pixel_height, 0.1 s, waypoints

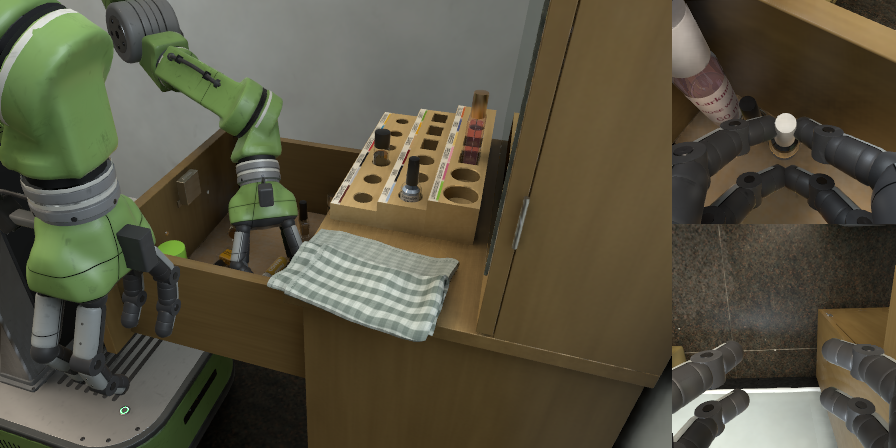R -184 358 321, 0 100 0, 30 0 95, 50, tips 18 -33 147, 18 33 147, -18 33 147, -18 -33 147. L -81 491 537, 14 76 -63, -98 1 -21, 7, tips 18 12 146, 18 -11 146, -18 -4 146, -18 6 146. Base. Camera 564, 1 57 82, 100 -1 0

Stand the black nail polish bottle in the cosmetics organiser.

R123345207500500500501t500499500i500500500m500500500r500500500 L278256117500500500493t500481491i500528485m500525485r500476486 B500500500
